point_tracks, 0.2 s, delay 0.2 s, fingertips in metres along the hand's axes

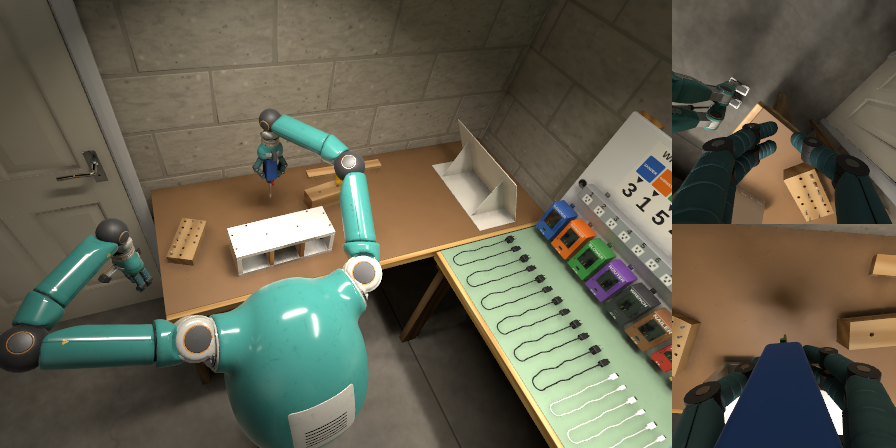R -239 -183 1424, -14 62 78, 88 -28 38, 35, tips 0 -26 145, 12 26 146, -12 27 146. L -579 168 1147, -13 63 77, -85 -47 24, 14, tips 0 16 146, 12 -15 147, -12 -15 147. Base. Camera 1234, 12 -63 -77
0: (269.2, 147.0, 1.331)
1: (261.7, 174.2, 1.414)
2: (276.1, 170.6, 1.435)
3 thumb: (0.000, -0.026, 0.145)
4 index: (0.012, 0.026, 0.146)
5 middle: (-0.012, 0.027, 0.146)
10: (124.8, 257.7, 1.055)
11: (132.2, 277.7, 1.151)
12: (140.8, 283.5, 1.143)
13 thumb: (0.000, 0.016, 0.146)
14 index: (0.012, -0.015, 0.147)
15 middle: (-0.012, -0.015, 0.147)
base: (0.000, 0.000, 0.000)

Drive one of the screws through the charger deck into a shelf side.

0: (269.3, 146.8, 1.331)
1: (263.7, 173.5, 1.416)
2: (274.3, 170.9, 1.432)
3 thumb: (0.000, 0.009, 0.128)
4 index: (0.012, -0.003, 0.135)
5 middle: (-0.012, -0.003, 0.135)
10: (124.9, 257.6, 1.055)
11: (132.3, 277.5, 1.151)
12: (140.9, 283.4, 1.143)
15 middle: (-0.012, -0.015, 0.146)
base: (0.009, 0.058, -0.016)
